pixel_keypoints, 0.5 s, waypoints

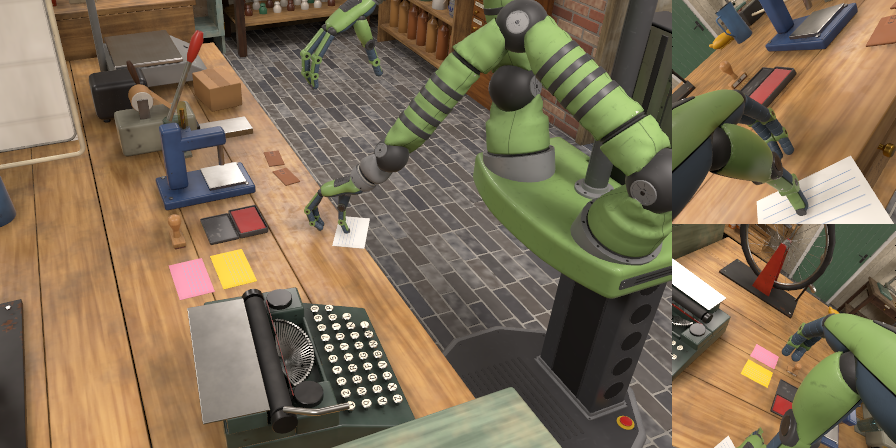R 21 -289 1304, 0 82 57, -93 21 -31, 118, tips 15 -28 141, 23 110 144, 6 110 144. L -5 4 1617, -10 81 58, 99 16 -5, 48, tips 15 -9 146, 23 -72 144, 6 -72 143. Camera 945, 0 -82 -57

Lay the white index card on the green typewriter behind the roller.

R510187500541271500477286500 L502434497511500497481493497t499501500i500500500m500500500
